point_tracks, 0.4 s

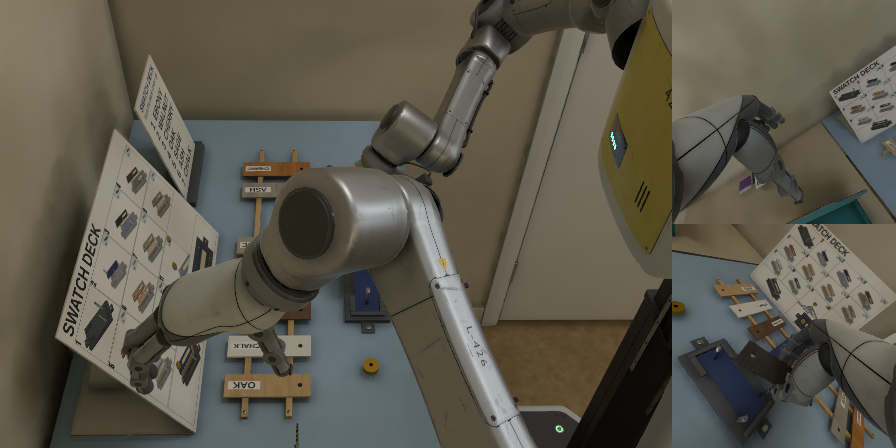R 12 24 1339, -5 70 72, -92 25 -30, 38, tips 14 24 134, 25 77 135, 7 77 135, -11 46 60. L -111 126 698, -2 69 73, 100 0 3, 104, tips 9 10 133, 25 -112 135, 6 -113 135, -11 -113 131. Base. Camera 1076, 2 -69 -73
0: (345.7, 187.2, 1.253)
1: (356.6, 232.2, 1.348)
2: (327.1, 240.3, 1.330)
3: (0.014, 0.024, 0.134)
4: (0.025, 0.077, 0.135)
5: (0.007, 0.077, 0.135)
6: (-0.011, 0.046, 0.060)
10: (202.2, 276.0, 0.611)
11: (282.2, 357.2, 0.700)
12: (149.1, 357.8, 0.696)
13: (0.009, 0.010, 0.133)
14: (0.025, -0.112, 0.135)
15: (0.006, -0.113, 0.135)
16: (-0.011, -0.113, 0.131)
base: (0.000, 0.000, 0.000)

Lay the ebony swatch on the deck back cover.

0: (371.2, 208.5, 1.232)
1: (377.4, 256.4, 1.320)
2: (353.2, 256.3, 1.318)
3: (0.013, 0.035, 0.132)
4: (0.025, 0.072, 0.134)
5: (0.006, 0.071, 0.133)
10: (201.0, 277.9, 0.610)
11: (281.3, 358.8, 0.699)
12: (148.2, 359.5, 0.696)
